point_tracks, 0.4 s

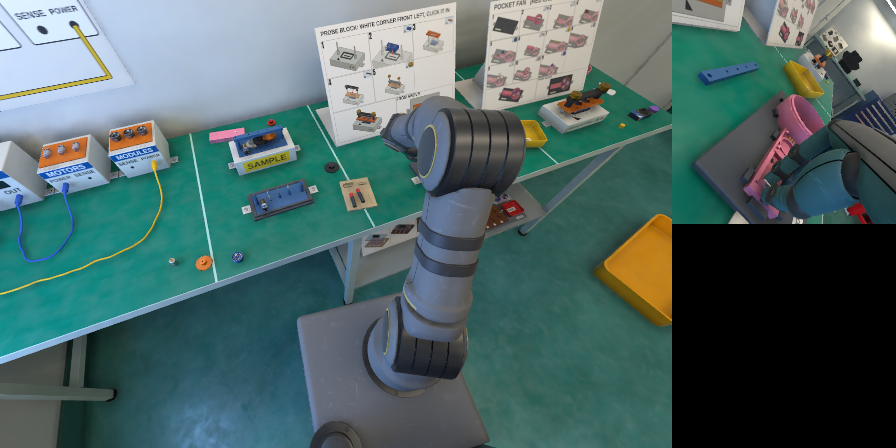R 251 -147 770, 14 51 85, 91 -41 10, 0, tips 14 32 105, 19 43 106, 3 43 106. Base. Camera 602, 0 -54 -84
0: (434.4, 134.4, 0.668)
1: (424.0, 170.2, 0.769)
2: (430.5, 167.3, 0.771)
3: (0.014, 0.032, 0.105)
4: (0.019, 0.043, 0.106)
5: (0.003, 0.043, 0.106)
base: (0.000, 0.000, 0.000)

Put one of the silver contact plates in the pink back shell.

0: (434.3, 134.4, 0.668)
1: (422.5, 170.9, 0.768)
2: (432.0, 166.7, 0.771)
3: (0.014, 0.025, 0.105)
4: (0.019, 0.051, 0.106)
5: (0.003, 0.051, 0.106)
